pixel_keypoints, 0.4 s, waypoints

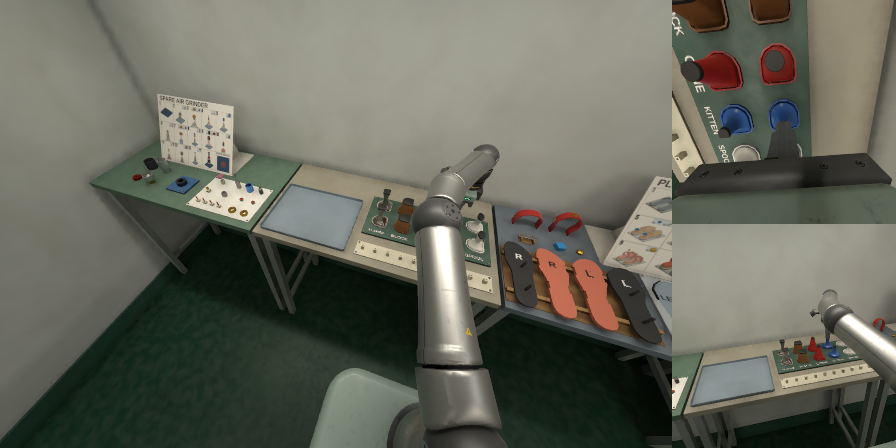R 441 -50 890, 0 66 75, 36 -70 62, 0. Base. Camera 707, 0 -66 -75

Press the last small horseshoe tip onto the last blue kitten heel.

R632439494618485480618470508 B500500500
